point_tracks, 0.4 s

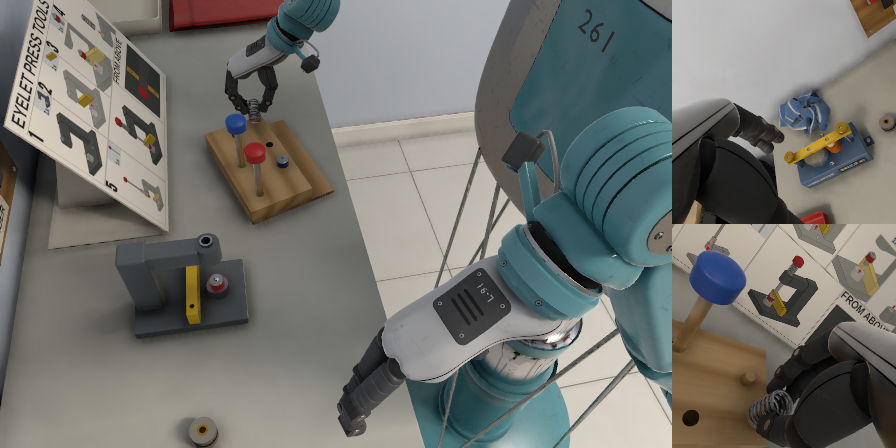R -148 -215 1010, -3 61 79, -100 -3 -2, 16, tips 16 31 124, 24 63 125, 6 61 126. L 64 122 441, -3 61 79, 90 -33 29, 96, tips 15 12 123, 21 -106 124, 4 -106 125. Base. Camera 761, 3 -61 -79
0: (247.0, 47.4, 0.915)
1: (263.0, 104.7, 1.011)
2: (243.0, 104.0, 1.010)
3: (0.016, 0.031, 0.124)
4: (0.024, 0.063, 0.125)
5: (0.006, 0.061, 0.126)
10: (444.7, 301.2, 0.346)
11: (476.5, 347.6, 0.458)
12: (351.2, 408.7, 0.424)
13: (0.015, 0.012, 0.123)
14: (0.021, -0.106, 0.124)
15: (0.004, -0.106, 0.125)
base: (0.000, 0.000, 0.000)

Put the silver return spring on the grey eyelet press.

0: (245.0, 33.2, 0.894)
1: (257.5, 93.0, 0.989)
2: (245.3, 92.6, 0.988)
3: (0.016, 0.045, 0.120)
4: (0.023, 0.057, 0.124)
5: (0.006, 0.052, 0.123)
